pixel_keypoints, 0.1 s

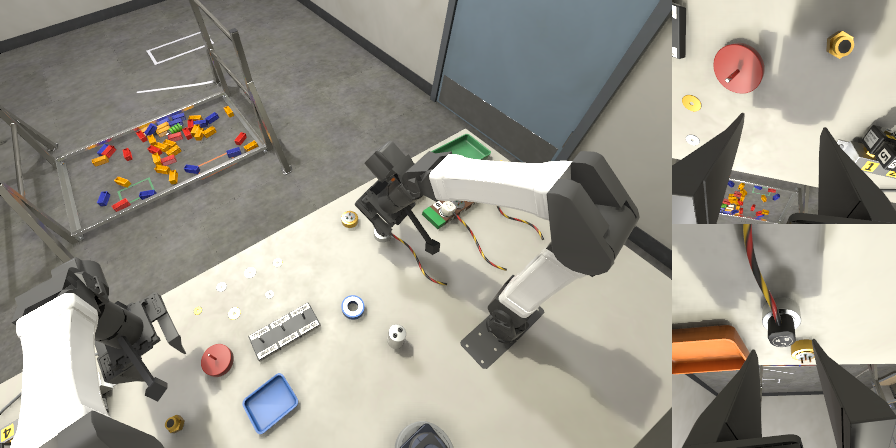R 125 1 818, -26 22 94, -66 67 -34, 54. L -323 260 630, 7 54 84, -79 54 -28, 75. Camera 752, -7 -56 -83

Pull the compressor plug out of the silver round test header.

R571481514557486512539515510
